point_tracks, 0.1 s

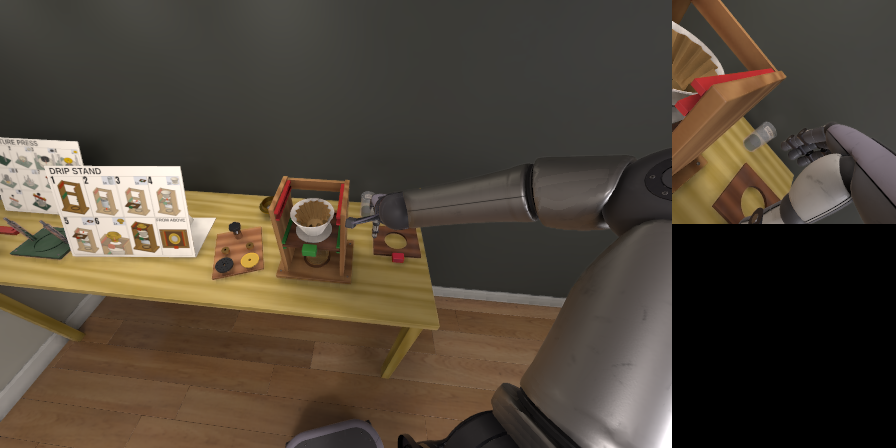R 101 -11 632, -3 54 84, 6 -84 54, 75, tips 13 -5 104, 18 83 105, 3 83 106, -10 84 102. Base. Head -11 46. Camera 699, 0 -70 -72
0: (382.0, 189.0, 0.531)
1: (373.7, 234.3, 0.606)
2: (372.6, 204.5, 0.658)
3: (0.013, -0.005, 0.104)
4: (0.018, 0.083, 0.105)
5: (0.003, 0.083, 0.106)
6: (-0.010, 0.084, 0.102)
base: (0.000, 0.000, 0.000)
head: (-0.198, 0.799)

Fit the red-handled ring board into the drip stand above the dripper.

0: (392.4, 198.6, 0.592)
1: (383.0, 240.8, 0.659)
2: (381.4, 214.1, 0.717)
3: (0.013, -0.005, 0.105)
4: (0.018, 0.084, 0.106)
5: (0.003, 0.082, 0.105)
